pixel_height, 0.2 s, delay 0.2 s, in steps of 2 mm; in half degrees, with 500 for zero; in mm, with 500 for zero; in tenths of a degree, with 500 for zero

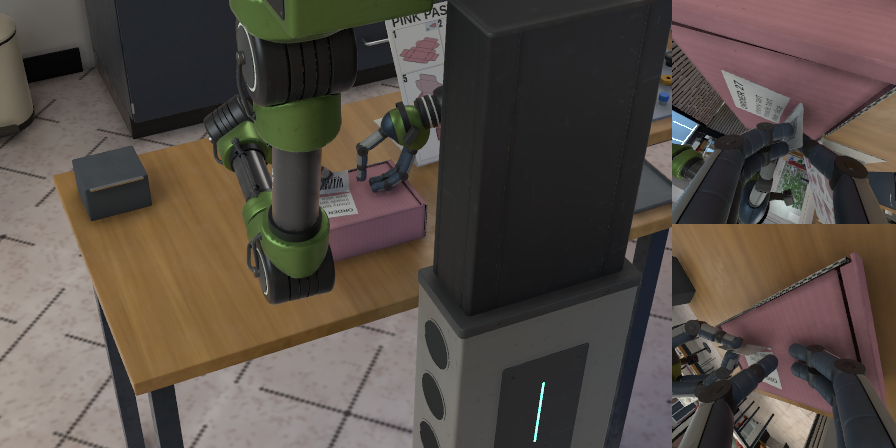R 46 1113 1556, -56 80 -19, 82 58 3, 12, tips 0 -15 146, 12 14 146, -12 15 147. L -39 1105 1543, 75 66 6, -33 29 89, 0, tips 0 15 146, 12 1 141, -12 -1 142. Base. Camera 2009, -1 62 79, 100 1 0

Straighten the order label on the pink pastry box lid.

R369177448500500500503t500500500i500506502m500500500 L323178452500500500500t500488495i500508491m500516489 B500500500
